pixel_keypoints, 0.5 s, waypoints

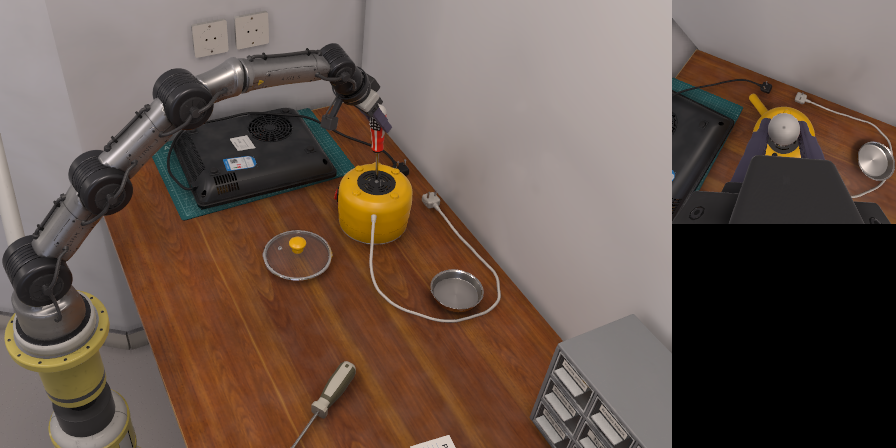R 87 -210 1540, 37 30 88, 69 54 -48, 33. Camera 1934, 3 -73 -69

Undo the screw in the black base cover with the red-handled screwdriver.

R510288518541340495543350503
